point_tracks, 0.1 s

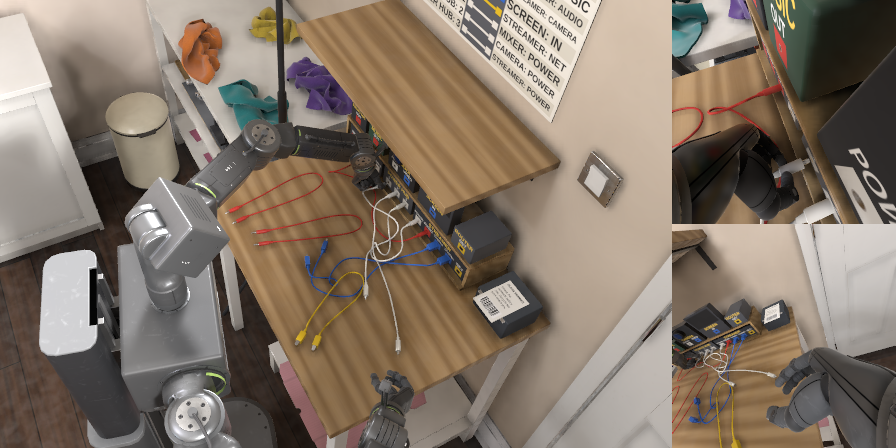R 94 308 1298, -42 -34 84, 87 11 48, 23, tips 12 22 105, 20 57 105, 5 57 106, -8 34 56, -18 33 50. L 123 -100 1834, 56 67 48, 50 19 -85, 1, tips 15 -28 90, 15 -47 91, 5 -38 53, -9 -36 47, -18 -35 43. Base. Camera 1395, 4 -62 -78
0: (413.0, 411.2, 1.197)
1: (372.9, 376.4, 1.287)
2: (390.6, 376.3, 1.308)
3: (0.012, 0.022, 0.105)
4: (0.020, 0.057, 0.105)
5: (0.005, 0.057, 0.106)
6: (-0.008, 0.034, 0.056)
7: (-0.018, 0.033, 0.050)
10: (355.1, 157.4, 1.776)
11: (380.2, 188.5, 1.825)
12: (376.1, 187.4, 1.843)
13: (0.015, -0.028, 0.090)
14: (0.015, -0.047, 0.091)
15: (0.005, -0.038, 0.053)
16: (-0.009, -0.036, 0.047)
17: (-0.018, -0.035, 0.043)
base: (0.000, 0.000, 0.000)

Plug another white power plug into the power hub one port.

0: (412.8, 411.2, 1.196)
1: (372.7, 376.4, 1.287)
2: (390.5, 376.3, 1.307)
4: (0.020, 0.056, 0.105)
6: (-0.008, 0.034, 0.055)
10: (354.3, 157.4, 1.776)
11: (379.3, 188.4, 1.825)
12: (375.5, 187.4, 1.842)
13: (0.015, -0.034, 0.088)
14: (0.016, -0.041, 0.088)
15: (0.005, -0.037, 0.053)
